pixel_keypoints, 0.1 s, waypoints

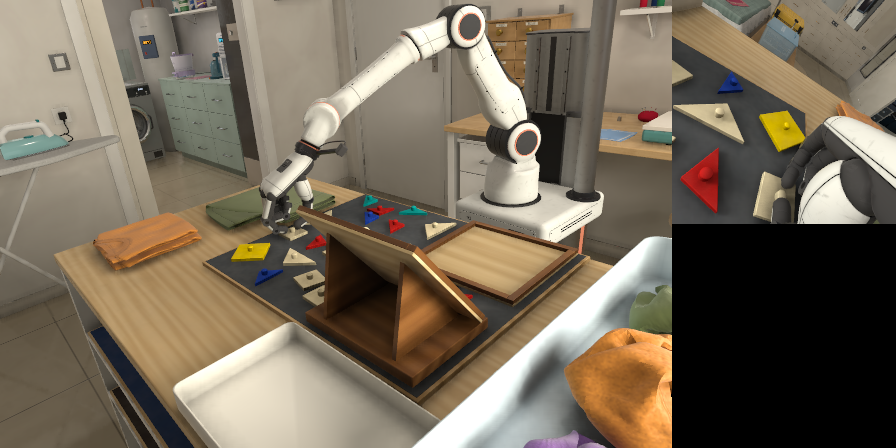R -113 18 1209, 10 91 40, -88 27 -40, 4, tips 24 48 155, 25 86 157, 9 62 105, -14 57 94, -30 55 85. Base. Camera 510, -10 -91 -40

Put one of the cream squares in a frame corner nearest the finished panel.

R448445502458509500452512503t500499500i501492500m500501500r500500500l500500500 B500501500
